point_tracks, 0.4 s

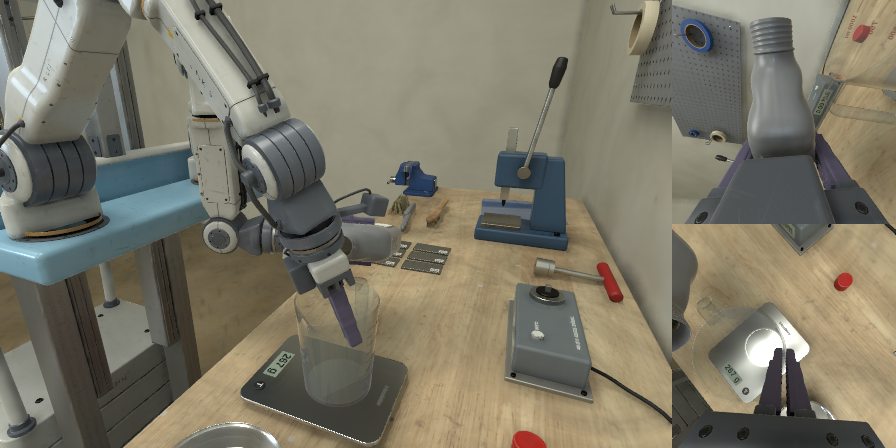R 19 139 494, 29 83 47, 35 37 -86, 5. L 51 30 654, 99 8 -7, -7 100 5, 57. Camera 438, -1 -94 -33
0: (321.4, 257.8, 0.438)
1: (346.6, 325.8, 0.505)
2: (353.9, 337.6, 0.484)
10: (295.2, 234.9, 0.662)
11: (363.2, 263.0, 0.655)
12: (366.7, 217.8, 0.652)

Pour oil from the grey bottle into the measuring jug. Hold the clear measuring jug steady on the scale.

0: (321.2, 258.0, 0.438)
1: (346.2, 325.5, 0.506)
2: (353.9, 338.0, 0.483)
10: (295.2, 236.4, 0.664)
11: (363.9, 259.4, 0.660)
12: (365.9, 220.7, 0.650)
